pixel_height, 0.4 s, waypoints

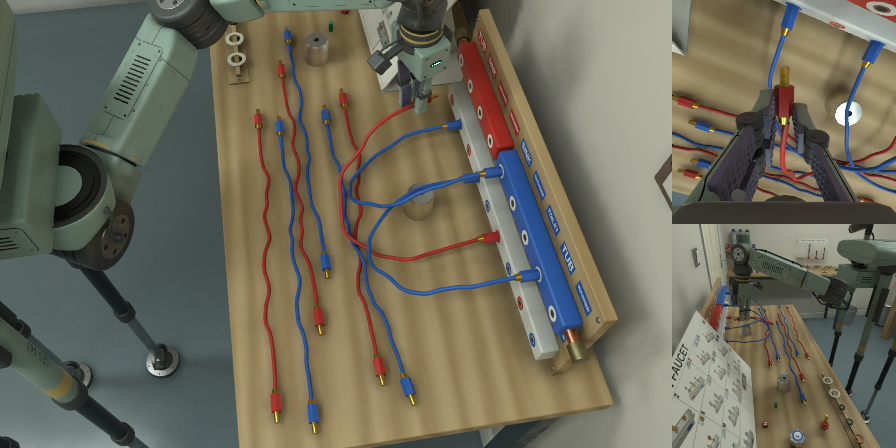R 134 775 706, 7 100 4, 48 0 -88, 15. Base. Camera 935, 0 86 52, 100 0 0

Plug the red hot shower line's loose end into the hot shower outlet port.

R451129175500539499485 B500500500
